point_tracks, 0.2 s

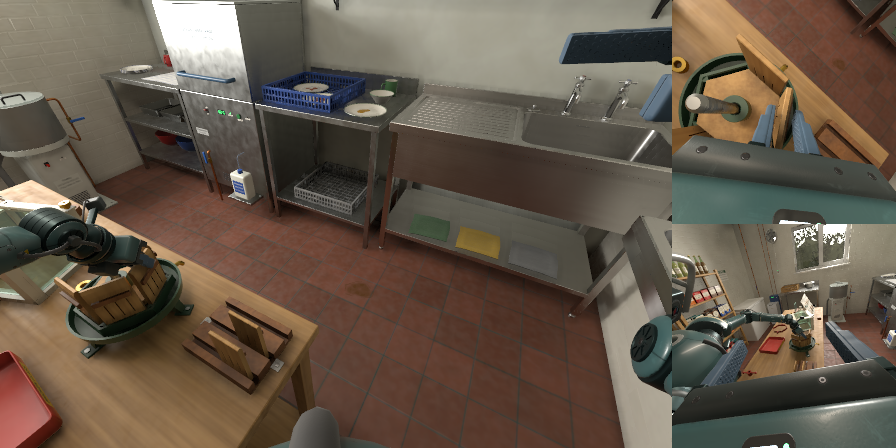R 182 -100 183, -97 -8 21, 21 -65 73, 110. L -434 86 637, 0 36 93, 100 -2 1, 25. Base. Head -3 39. Camera 648, 0 -78 -63
0: (877.4, 58.7, 0.158)
1: (690.3, 100.3, 0.136)
2: (578.2, 46.4, 0.231)
10: (97.9, 246.5, 0.525)
11: (149.9, 261.5, 0.637)
12: (129.5, 262.0, 0.637)
base: (0.000, 0.000, 0.000)
head: (-0.057, 0.679)

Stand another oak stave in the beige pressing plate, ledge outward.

0: (878.2, 58.8, 0.158)
1: (691.1, 100.5, 0.136)
2: (578.6, 46.4, 0.231)
10: (87.9, 232.9, 0.504)
11: (144.4, 251.2, 0.615)
12: (122.7, 251.1, 0.616)
